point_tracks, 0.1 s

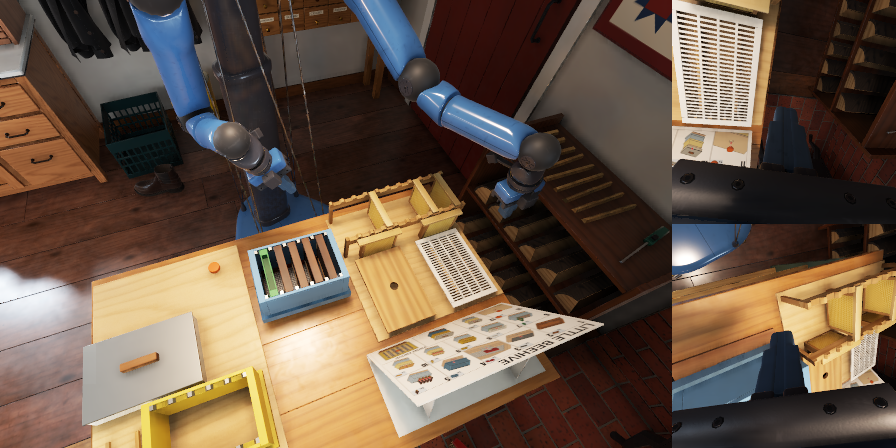R -121 -98 900, 43 34 83, 83 -52 -22, 0. L 434 -33 874, 13 49 86, 92 -37 8, 0. Base. Camera 921, 4 -55 -83
0: (261.1, 163.7, 0.801)
1: (286.1, 188.0, 0.903)
2: (292.1, 183.9, 0.898)
10: (520.2, 182.0, 0.771)
11: (507.8, 208.5, 0.874)
12: (500.9, 211.4, 0.873)
base: (0.000, 0.000, 0.000)

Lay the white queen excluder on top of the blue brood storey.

0: (262.3, 170.9, 0.822)
1: (286.5, 193.8, 0.924)
2: (292.4, 189.8, 0.919)
10: (514.6, 189.0, 0.791)
11: (503.1, 214.1, 0.895)
12: (496.3, 216.9, 0.894)
base: (0.000, 0.000, 0.001)
